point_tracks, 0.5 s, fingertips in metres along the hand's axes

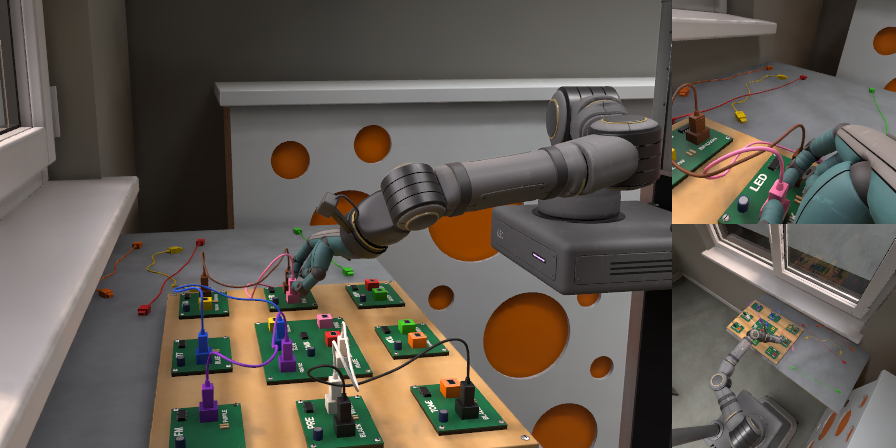R -56 86 970, -58 81 8, -25 -26 93, 7, tips 17 25 89, 16 52 91, 5 38 53. Base. Camera 1133, -1 -98 -22
0: (345.5, 214.2, 0.961)
1: (293.4, 292.9, 0.957)
2: (289.4, 285.7, 0.982)
3 thumb: (0.017, 0.025, 0.089)
4 index: (0.016, 0.052, 0.091)
5 middle: (0.005, 0.038, 0.053)
base: (0.000, 0.000, 0.000)

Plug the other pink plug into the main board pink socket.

0: (360.8, 184.7, 0.956)
1: (308.4, 263.6, 0.953)
2: (304.0, 257.2, 0.978)
3 thumb: (0.016, 0.026, 0.090)
4 index: (0.015, 0.054, 0.091)
5 middle: (0.005, 0.037, 0.058)
